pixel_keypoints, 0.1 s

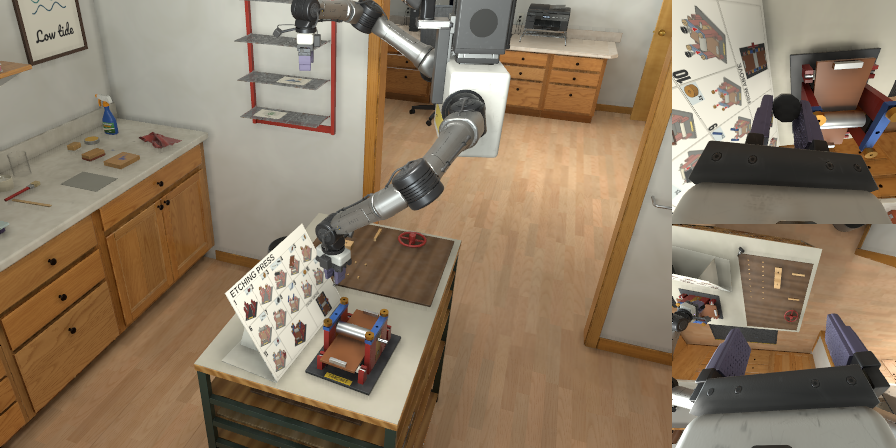R -100 -547 1921, -1 86 50, 5 -50 86, 94. L -3 156 1723, 5 82 57, 77 33 -55, 28. Base. Camera 1195, 1 -86 -50

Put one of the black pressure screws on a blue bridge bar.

R469204500 L490543467500587479494583470 B500500500
